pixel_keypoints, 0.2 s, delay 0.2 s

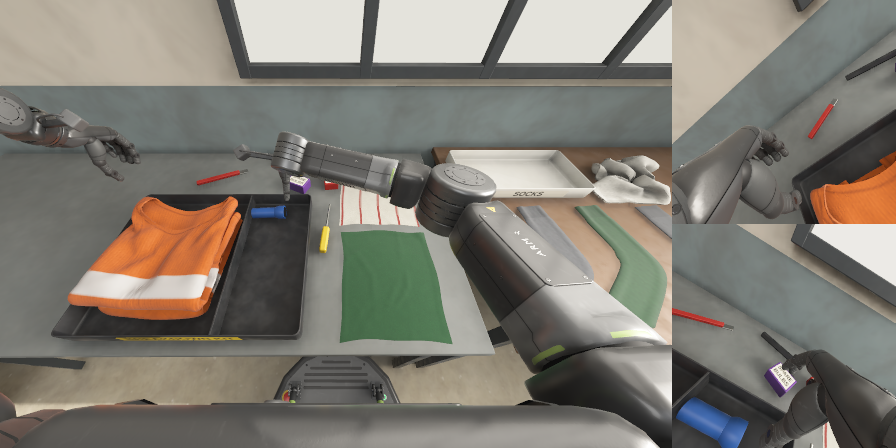R -139 -124 658, -18 52 83, -2 -85 53, 93, tips 15 -7 124, 24 100 126, 7 101 125, -10 40 66, -21 39 59. L -529 -143 565, 0 60 80, 0 80 -60, 50, tips 15 -14 124, 21 -79 126, 4 -80 125, -12 -80 121, -28 -82 109. Base. Head 0 50. Camera 561, 0 -60 -80

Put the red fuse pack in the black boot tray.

R470370545470443537471400541t500500500i500501500m500500500r500500501l500500500 L248346500t500500500i500500500m500500500r500500500l500500500 B500500500
